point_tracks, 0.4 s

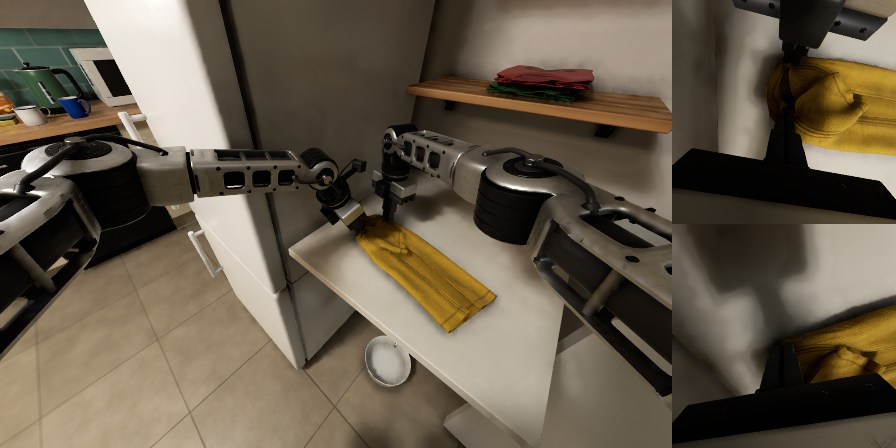R 145 -24 623, 1 77 63, 50 54 -67, 4. L 52 6 565, 41 51 76, 50 56 -65, 3. Base. Camera 1266, 0 -76 -65
0: (393.7, 175.3, 0.547)
1: (384.3, 212.3, 0.631)
2: (389.9, 216.7, 0.615)
10: (336.2, 197.1, 0.475)
11: (358.0, 228.1, 0.558)
12: (352.9, 223.0, 0.573)
base: (0.000, 0.000, 0.000)

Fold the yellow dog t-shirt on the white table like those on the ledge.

0: (399.4, 169.7, 0.533)
1: (387.9, 207.4, 0.620)
2: (392.8, 211.4, 0.607)
10: (337.7, 193.5, 0.470)
11: (358.2, 225.4, 0.555)
12: (352.7, 219.7, 0.570)
